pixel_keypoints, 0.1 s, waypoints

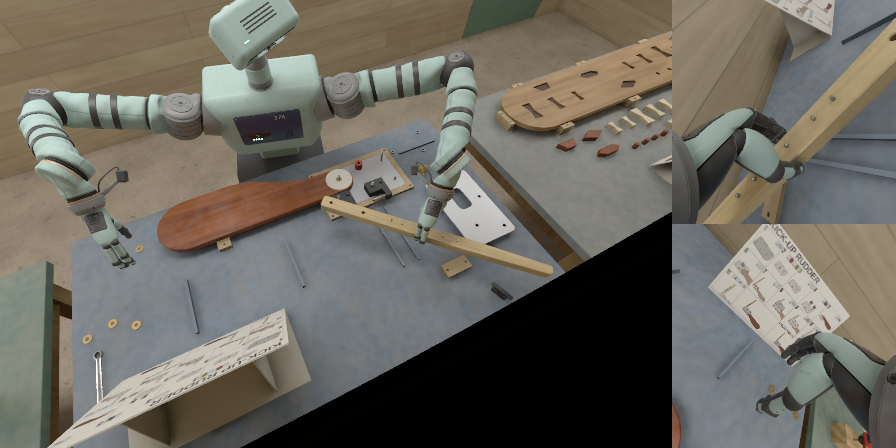R -482 57 726, 3 52 86, 37 79 -49, 63, tips 13 2 104, 17 77 105, 3 77 105. L 228 22 844, 2 52 85, 34 -81 48, 30, tips 13 -17 104, 17 -60 105, 4 -60 106. Base. Camera 845, -3 -52 -85

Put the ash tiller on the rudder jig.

R258493500292511502294559497t500500500i500500500m501500500 L574489481568517479564534487t503471490i499519494m500512496 B501513540
